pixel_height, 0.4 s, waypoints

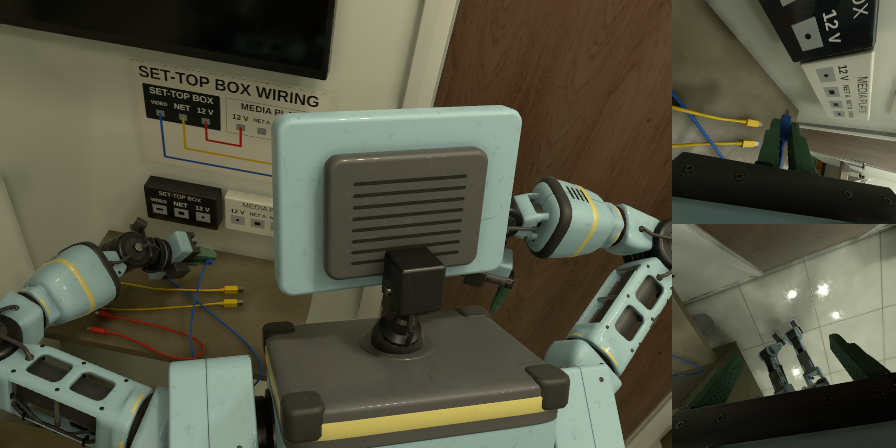R 317 768 692, 0 100 1, 97 0 -24, 110. L -178 891 862, 62 54 57, 64 -76 3, 11. Base. Camera 1010, 7 66 75, 99 -11 0

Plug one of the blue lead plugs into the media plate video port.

R461296243 L236256135505497445489 B500500500
